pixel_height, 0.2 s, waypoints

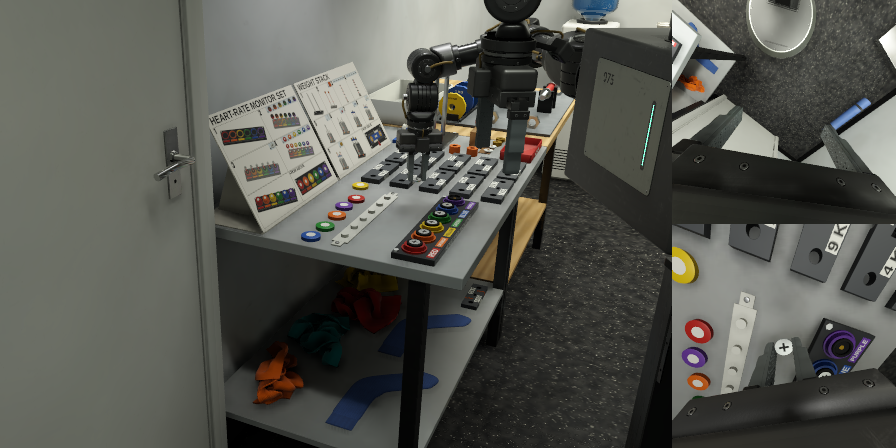R 221 579 1708, 0 100 0, 99 0 12, 23. L 225 271 911, 0 100 0, 11 0 -99, 110. Base. Camera 656, 1 39 92, 100 -2 0

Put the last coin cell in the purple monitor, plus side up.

R428177077500481500490 L496150385 B500500500
